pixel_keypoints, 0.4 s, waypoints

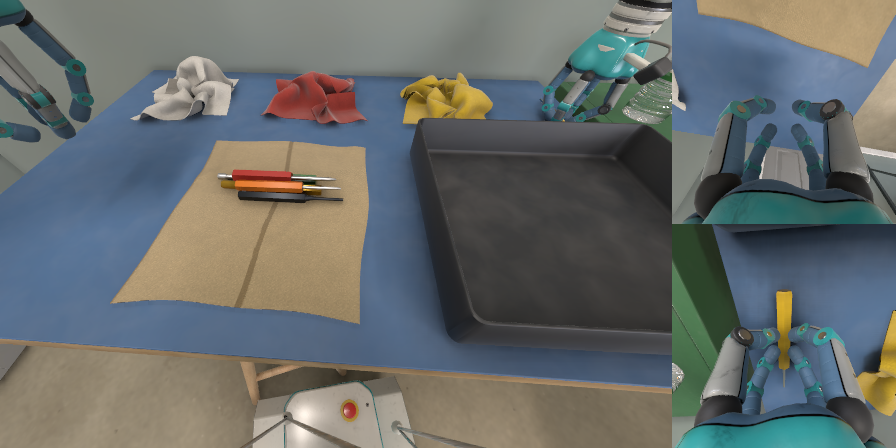R 400 -189 451, -2 63 78, -62 -62 48, 17, tips 0 -15 122, 15 0 122, 0 15 122, -15 0 122. L -284 -104 254, 0 62 79, 82 45 -36, 29, tips 0 21 123, 21 0 123, 0 -21 123, -21 0 123. Base. Head -9 52. Camera 253, 0 -62 -79

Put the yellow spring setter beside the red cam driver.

R788210485733337496720331480t500503498i494500497m500494497r506500497 L097107501226353504207333497i500500500m500500500r500500500 B500500500
